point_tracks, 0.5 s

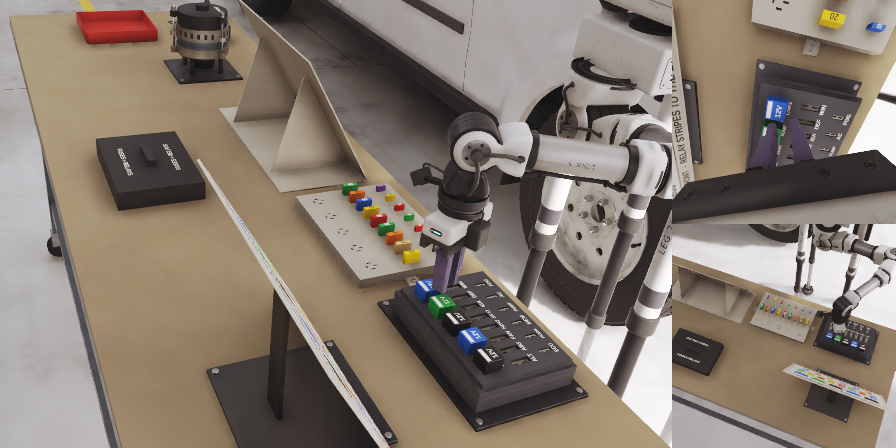R 162 82 1072, -9 85 52, 65 -35 68, 18. Base. Camera 687, 9 -85 -52
0: (459.0, 208.7, 1.009)
1: (437.4, 283.7, 1.059)
2: (451.4, 273.4, 1.085)
base: (0.000, 0.000, 0.000)

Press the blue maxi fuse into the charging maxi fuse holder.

0: (423.1, 168.4, 1.106)
1: (408.6, 240.2, 1.154)
2: (414.1, 228.7, 1.185)
